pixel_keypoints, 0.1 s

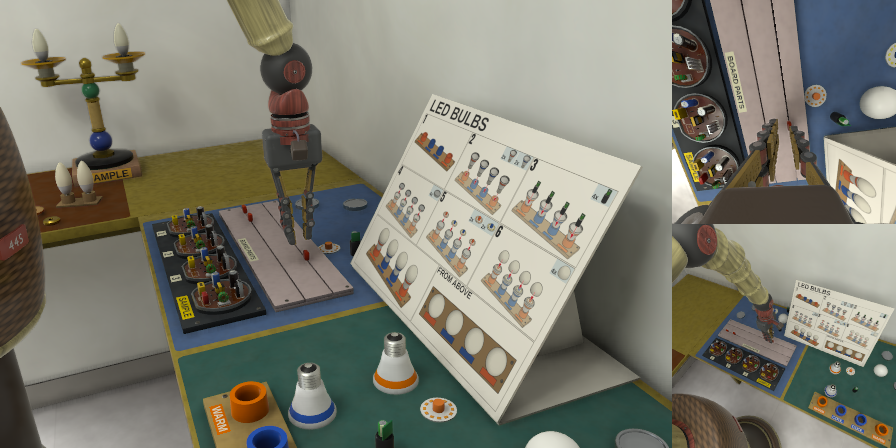R -66 8 1110, 5 92 39, 97 -14 22, 18. Base. Camera 1286, -6 -92 -39

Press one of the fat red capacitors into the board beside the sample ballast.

R462417504457517503477510505 B500500500
